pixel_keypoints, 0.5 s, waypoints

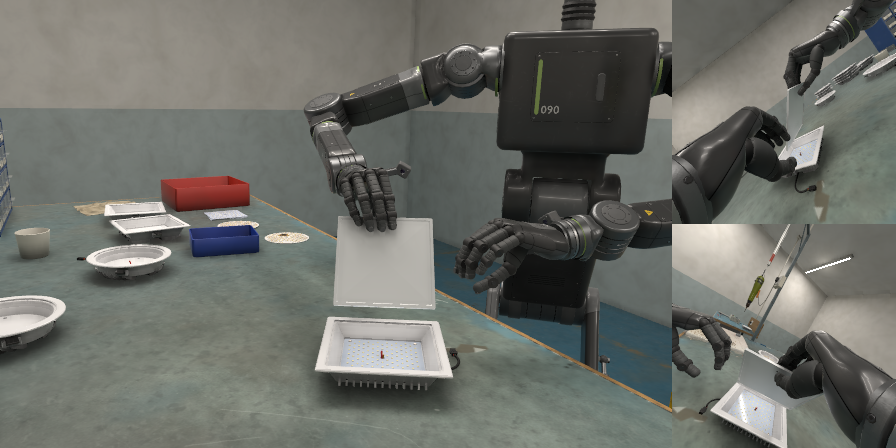R 78 2 822, 21 81 -55, 2 -56 -83, 0, tips 16 40 123, 21 54 126, 5 54 124, -12 53 121, -27 53 109. L 203 78 798, -69 72 2, 69 66 31, 27, tips 15 -26 124, 21 -68 125, 4 -67 125, -12 -68 122, -28 -70 109. Camera 363, 1 -97 -22

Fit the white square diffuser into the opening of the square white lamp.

R527443399549549394550538392t499512496i499487494m500498499r500499499l500499500 L670548514623647515603615516t500500500i500500500m500500500l500500500
